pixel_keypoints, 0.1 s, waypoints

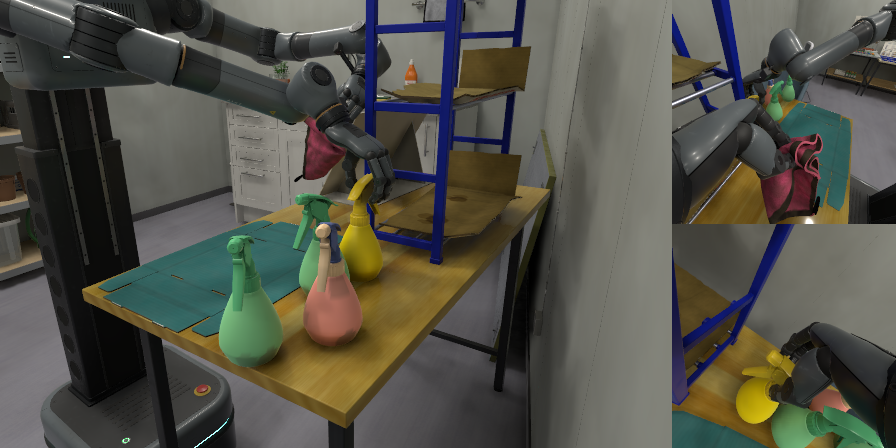R 61 -62 897, 5 93 35, 83 16 -54, 40, tips 17 18 123, 26 75 125, 6 75 124, -15 75 121. L -18 -245 1117, -63 76 15, -19 -33 92, 3, tips 16 -27 124, 23 -46 124, 6 -47 124, -12 -46 120. Base. Camera 413, -1 -94 -34

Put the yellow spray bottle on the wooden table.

R529355501519446499543452503t500501500i500501499m500500500r500500500 L523283499491344496492345502t502480494i499509496m500504498r500500500 B500500500
